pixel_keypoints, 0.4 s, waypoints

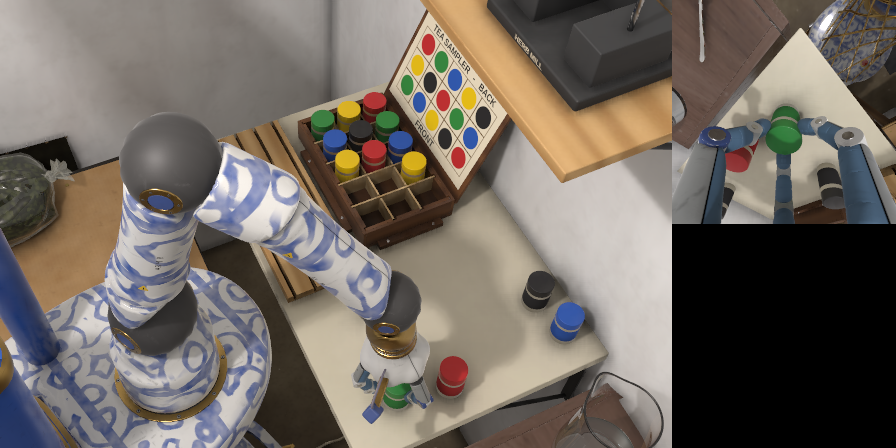R 87 224 1227, 10 53 84, -64 -61 46, 34, tips 0 -25 146, 22 13 146, -21 12 146. Base. Camera 2054, 1 -57 -82

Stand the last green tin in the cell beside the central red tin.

R560627468572700474554671468t500514494i480488490m520489490 B500500500
